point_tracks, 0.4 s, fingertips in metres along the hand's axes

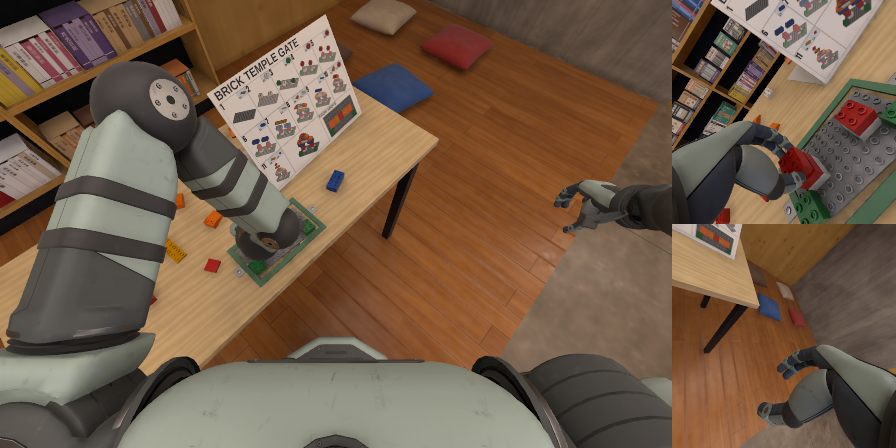R 441 -16 557, 0 48 88, 17 -86 48, 44, tips 13 11 104, 20 67 105, 5 68 105, -8 34 55. L -193 38 700, -2 46 89, 68 66 -32, 26, tips 12 -20 104, 21 -58 105, 5 -59 105, -8 -36 47. Base. Head 0 62. Camera 1424, 0 -47 -88
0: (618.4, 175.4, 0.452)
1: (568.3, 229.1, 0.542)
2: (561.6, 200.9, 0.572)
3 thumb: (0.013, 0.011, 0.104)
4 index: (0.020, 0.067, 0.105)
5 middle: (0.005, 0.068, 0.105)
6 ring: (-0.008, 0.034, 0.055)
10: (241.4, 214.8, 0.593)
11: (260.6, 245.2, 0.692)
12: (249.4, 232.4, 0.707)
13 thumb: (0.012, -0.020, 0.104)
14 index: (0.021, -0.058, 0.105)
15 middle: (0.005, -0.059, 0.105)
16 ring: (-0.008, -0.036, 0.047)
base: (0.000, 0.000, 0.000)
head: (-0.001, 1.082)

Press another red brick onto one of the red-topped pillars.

0: (618.0, 175.2, 0.452)
1: (568.0, 228.9, 0.542)
2: (561.3, 200.7, 0.573)
4 index: (0.020, 0.068, 0.105)
5 middle: (0.006, 0.068, 0.105)
10: (242.6, 216.7, 0.593)
11: (259.7, 244.7, 0.695)
12: (252.1, 236.1, 0.705)
13 thumb: (0.015, -0.047, 0.094)
14 index: (0.019, -0.044, 0.101)
15 middle: (0.004, -0.045, 0.100)
